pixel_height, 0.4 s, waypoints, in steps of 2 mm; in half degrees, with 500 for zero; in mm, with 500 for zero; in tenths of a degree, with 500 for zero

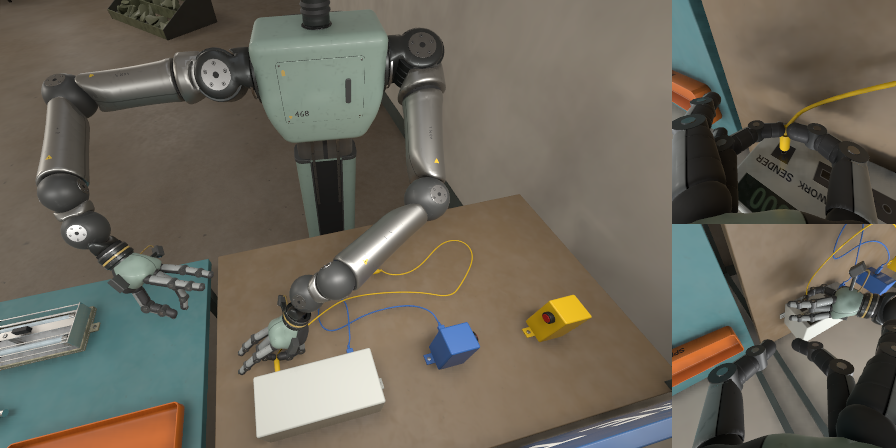R -375 621 278, 58 71 -39, 81 -50 29, 17, tips 0 -19 145, 23 102 129, 0 17 146, -23 101 130. L -178 775 211, -42 85 -32, 86 49 16, 1, tips 0 12 129, 23 -77 145, 0 -6 130, -23 -77 146. Base. Camera 1643, -3 78 63, 100 4 0

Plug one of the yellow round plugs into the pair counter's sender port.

R175306511500500500501t500500500i500500500m500500500r500501499 L274359434500500500499t500495497i500499500m500507496r500500500 B500500500
